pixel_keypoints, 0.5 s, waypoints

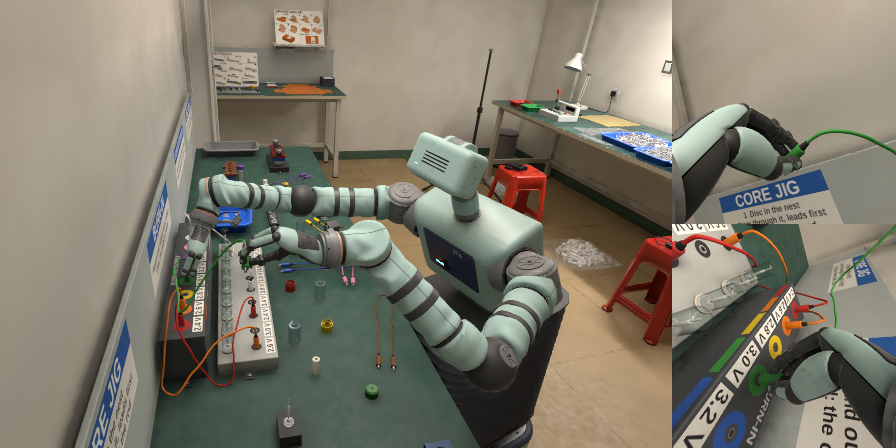R -354 112 1085, -48 80 36, 10 46 -88, 4, tips 12 30 104, 21 46 105, 6 46 105. L -140 56 735, -88 44 18, 41 51 76, 6, tips 13 -30 105, 20 -49 106, 5 -49 105. Base. Camera 747, 5 -89 -45

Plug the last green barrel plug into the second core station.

R367507507351568501351573506t505517494i498492497m499493496 L476501501415554497408546504t503483494i498509497m499508497 B500501501
